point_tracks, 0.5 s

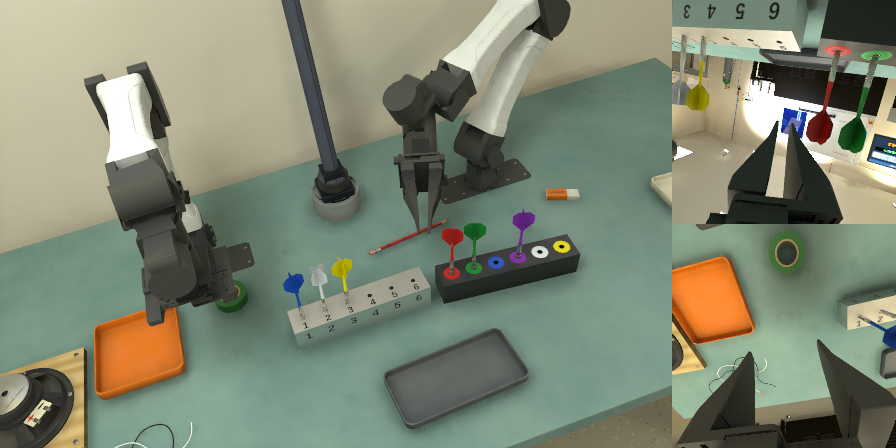R -214 101 936, 14 69 71, 95 -30 10, 75. L 145 5 994, -2 91 -42, 99 -4 -14, 14. Camera 869, -13 -70 -70
0: (171.7, 235.3, 0.851)
1: (167.4, 297.3, 0.931)
2: (226.9, 278.5, 0.941)
10: (419.8, 162.9, 1.045)
11: (433.3, 225.4, 0.992)
12: (412.5, 226.3, 0.997)

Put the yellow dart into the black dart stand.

0: (171.8, 235.3, 0.852)
1: (167.5, 297.3, 0.931)
2: (227.0, 278.5, 0.941)
10: (337.0, 174.6, 1.041)
11: (364.8, 233.8, 0.994)
12: (344.9, 238.7, 0.991)
